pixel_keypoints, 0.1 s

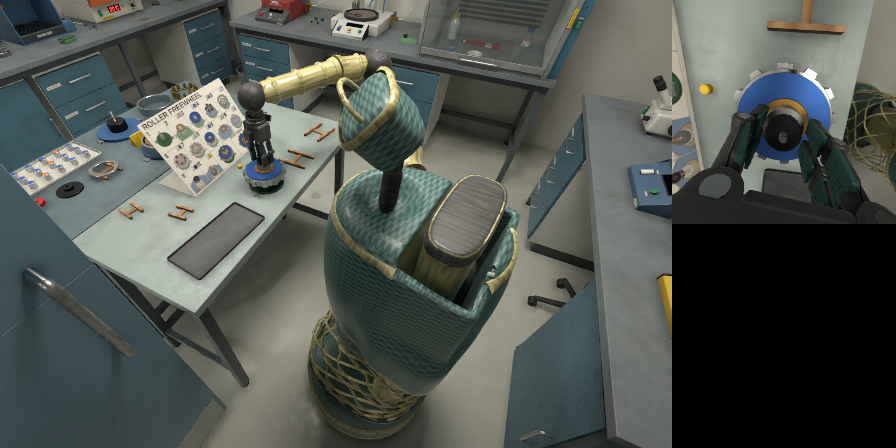R -274 -248 1188, -2 67 74, 77 48 -41, 49. Base. Camera 837, 2 -68 -74

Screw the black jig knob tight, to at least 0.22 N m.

R421356501418397493434402509 B500500500
